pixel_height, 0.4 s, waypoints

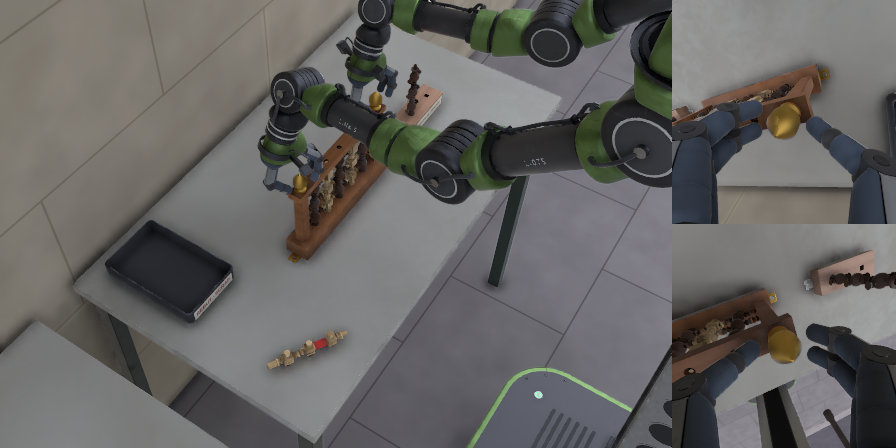R 84 1258 1343, 20 96 19, 68 -28 67, 42, tips 0 -30 145, 12 28 147, -12 29 147. L -72 1256 1109, 23 96 15, -82 27 -50, 40, tips 0 29 145, 12 -28 146, -12 -27 146. Base. Camera 1481, 0 78 62, 100 0 0

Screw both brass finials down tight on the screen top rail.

R375098223499376500500t500500501i500501500m500501500 L299179224499376500501t500501501i500499500m500499500 B500500500
